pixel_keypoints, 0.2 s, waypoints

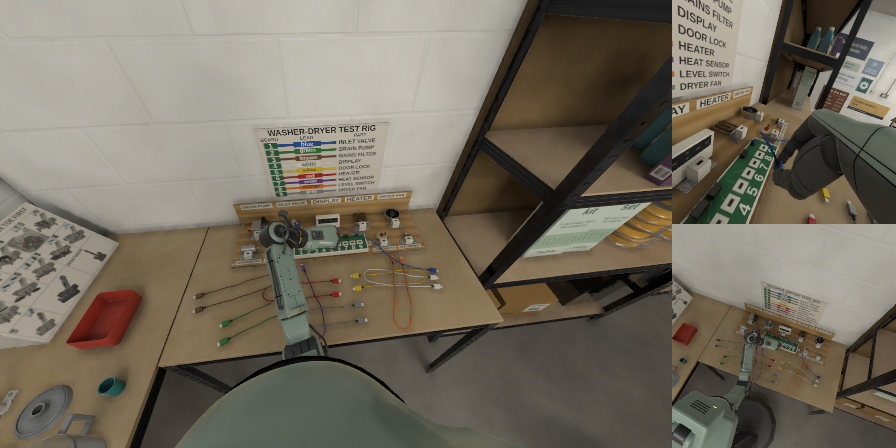R -20 69 863, 21 36 91, 96 -25 -12, 1, tips 20 43 147, 23 72 149, 8 54 76, -13 52 68. Base. Head -17 46. Camera 1617, 0 -70 -72

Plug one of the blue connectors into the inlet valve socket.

R453505557458508560460508563t503519493i503480492m500499501r500500500 B500500500 E501503
